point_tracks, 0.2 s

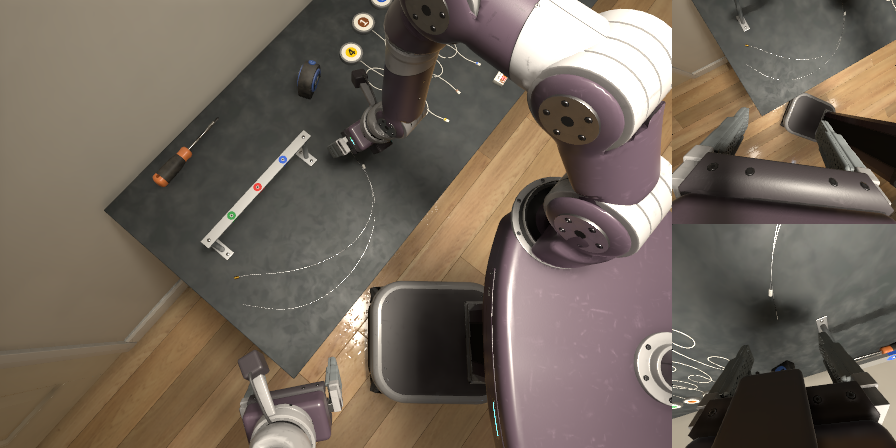R 36 -180 882, -29 -2 96, -79 57 -23, 94. L -55 217 601, 1 -13 99, 98 -21 -4, 94. Camera 1719, 1 -23 -97
0: (374.6, 124.9, 0.768)
1: (373.4, 122.4, 0.895)
2: (330.9, 151.1, 0.869)
10: (285.5, 427.0, 0.482)
11: (335.6, 368.1, 0.598)
12: (257.3, 383.6, 0.603)

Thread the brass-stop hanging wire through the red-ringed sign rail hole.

0: (377.5, 131.1, 0.779)
1: (378.4, 128.9, 0.907)
2: (335.5, 156.5, 0.882)
10: (285.4, 427.1, 0.482)
11: (335.5, 368.2, 0.598)
12: (257.3, 383.6, 0.603)
